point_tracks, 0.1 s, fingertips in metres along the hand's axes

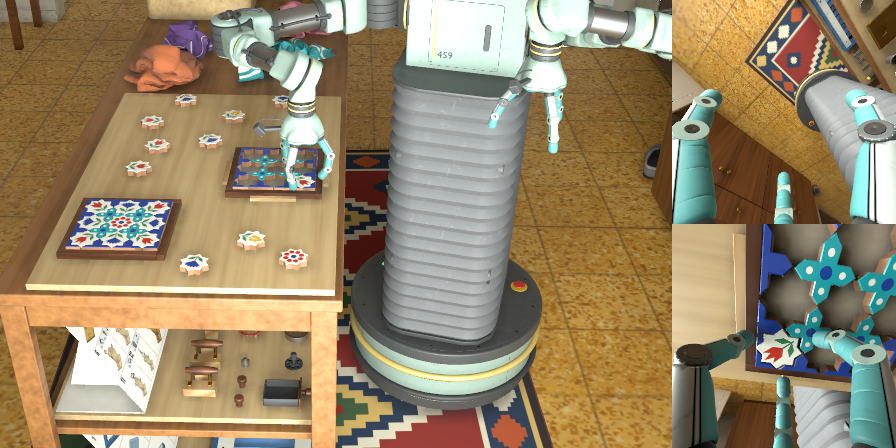R -74 -109 1964, -1 84 54, 38 -49 78, 73, tips 0 -46 146, 38 22 146, -37 21 146. L 394 -192 1775, -1 84 54, -96 -15 22, 142, tips 0 82 147, 71 -41 147, -71 -41 147. Base. Camera 1018, 1 -84 -54
0: (300.7, 123.9, 1.899)
1: (292.3, 182.9, 1.928)
2: (309.7, 163.8, 2.000)
3 thumb: (0.000, -0.046, 0.146)
4 index: (0.038, 0.022, 0.146)
5 middle: (-0.037, 0.021, 0.146)
10: (541.6, 69.9, 1.710)
11: (492.5, 121.2, 1.793)
12: (575.2, 131.7, 1.757)
13 thumb: (0.000, 0.082, 0.147)
14 index: (0.071, -0.041, 0.147)
15 middle: (-0.071, -0.041, 0.147)
base: (0.000, 0.000, 0.000)

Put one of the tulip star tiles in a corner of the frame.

0: (300.6, 123.9, 1.899)
1: (291.7, 183.6, 1.925)
2: (310.3, 163.2, 2.003)
3 thumb: (0.000, -0.045, 0.146)
4 index: (0.047, 0.027, 0.146)
5 middle: (-0.039, 0.022, 0.146)
10: (541.5, 69.9, 1.710)
11: (492.4, 121.2, 1.793)
12: (575.1, 131.6, 1.757)
